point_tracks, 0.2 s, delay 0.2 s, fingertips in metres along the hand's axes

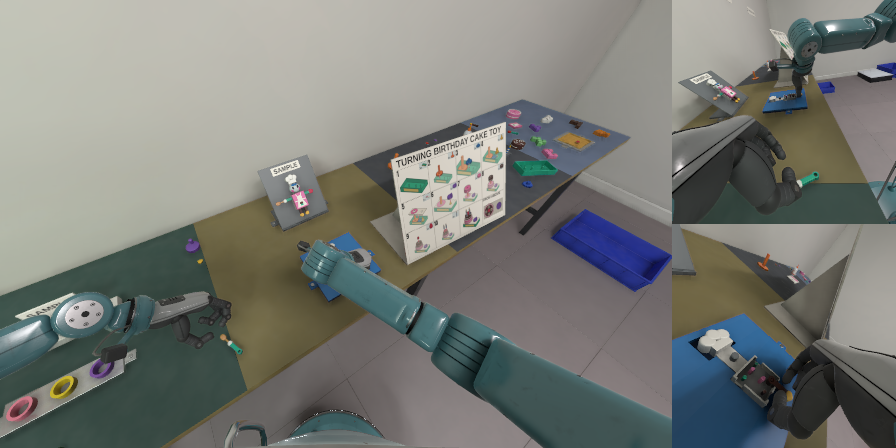R 48 140 673, -2 62 78, 82 -43 37, 5, tips 18 32 106, 18 61 107, 6 43 73. L -251 232 523, 42 78 46, -55 62 -56, 7, tips 18 -31 107, 18 -62 108, 6 -44 74. Base. Head 0 48. Camera 603, 0 -67 -74
0: (356.4, 250.3, 0.579)
1: (348.8, 276.0, 0.668)
2: (356.0, 271.3, 0.678)
3 thumb: (0.018, 0.032, 0.106)
4 index: (0.018, 0.061, 0.107)
5 middle: (0.006, 0.043, 0.073)
10: (178.1, 295.0, 0.468)
11: (212.8, 336.6, 0.516)
12: (223.0, 325.7, 0.531)
13 thumb: (0.018, -0.031, 0.107)
14 index: (0.018, -0.062, 0.108)
15 middle: (0.006, -0.044, 0.074)
base: (0.000, 0.000, 0.000)
head: (0.000, 0.838)

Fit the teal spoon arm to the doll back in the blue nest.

0: (369.7, 242.7, 0.532)
1: (355.1, 266.5, 0.628)
2: (362.3, 261.3, 0.638)
5 middle: (0.006, 0.043, 0.074)
10: (185.6, 302.0, 0.492)
11: (218.2, 341.0, 0.540)
12: (227.7, 330.6, 0.555)
head: (0.001, 0.838)
